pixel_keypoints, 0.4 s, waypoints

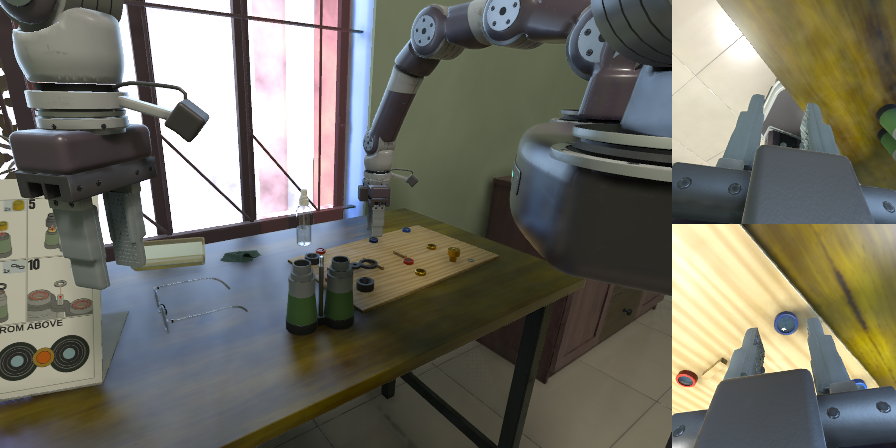R 101 12 1000, -2 95 32, -11 -32 94, 42. L -209 36 355, -2 94 33, 23 -32 92, 36. Base. Camera 382, 3 -94 -33

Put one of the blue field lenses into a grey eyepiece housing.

R539451508539523509534510508 L251360499298539499251577499 B500500500
